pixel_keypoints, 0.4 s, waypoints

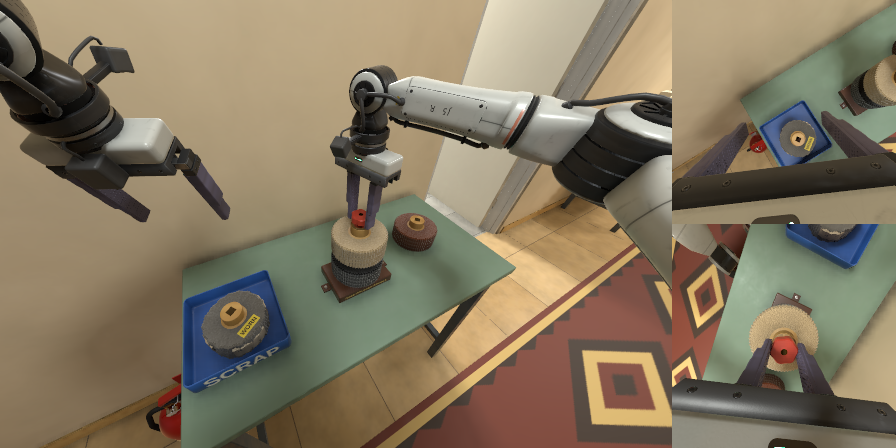R 58 -15 521, -1 75 66, -68 -48 55, 43. L -263 -21 384, -3 47 88, 100 -3 5, 127. Base. Head -7 41. Camera 554, 0 -75 -66

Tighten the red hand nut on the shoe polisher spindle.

R527419501523500494523479505 L291406501 B500500500 E499500
